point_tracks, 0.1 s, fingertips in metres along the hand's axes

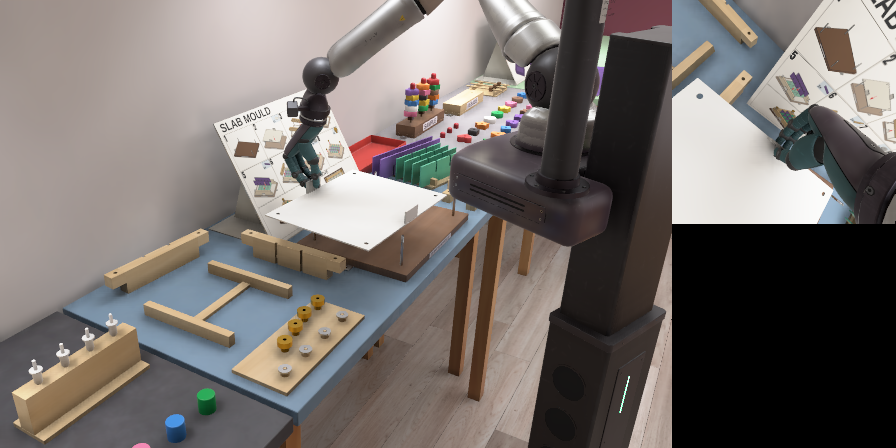R -53 -90 1419, 37 90 21, -80 20 56, 2, tips 16 37 125, 21 55 125, 4 54 126, -12 49 121, -28 49 109. Base. Camera 1524, 1 -90 -44
0: (290.2, 131.5, 1.393)
1: (315.0, 181.1, 1.413)
2: (307.2, 183.4, 1.425)
3 thumb: (0.016, 0.037, 0.125)
4 index: (0.021, 0.055, 0.125)
5 middle: (0.004, 0.054, 0.126)
6 ring: (-0.012, 0.049, 0.121)
7 little: (-0.028, 0.049, 0.109)
base: (0.000, 0.000, 0.000)

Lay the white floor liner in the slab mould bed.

0: (305.4, 126.8, 1.432)
1: (329.5, 175.0, 1.451)
2: (322.5, 177.2, 1.462)
3 thumb: (0.015, 0.053, 0.119)
4 index: (0.020, 0.047, 0.123)
5 middle: (0.004, 0.049, 0.124)
6 ring: (-0.012, 0.049, 0.120)
7 little: (-0.028, 0.050, 0.109)
